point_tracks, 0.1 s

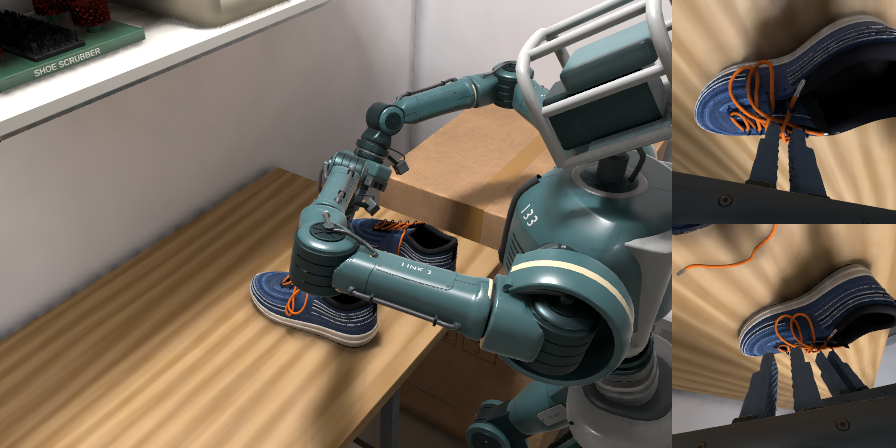R 17 -20 1328, -39 92 11, 63 35 -70, 14. L -37 83 1250, -27 84 46, 32 53 -78, 11. Base. Camera 919, -3 -82 -57
0: (366.7, 158.5, 1.316)
1: (338.2, 210.5, 1.340)
2: (348.9, 216.1, 1.316)
10: (332.6, 213.2, 1.195)
11: (318.2, 271.4, 1.238)
12: (313.4, 261.9, 1.262)
base: (0.000, 0.000, 0.000)

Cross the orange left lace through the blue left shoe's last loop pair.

0: (366.5, 158.5, 1.316)
1: (338.1, 210.4, 1.340)
2: (348.8, 216.1, 1.316)
10: (331.7, 213.0, 1.186)
11: (318.7, 276.9, 1.218)
12: (310.9, 254.0, 1.274)
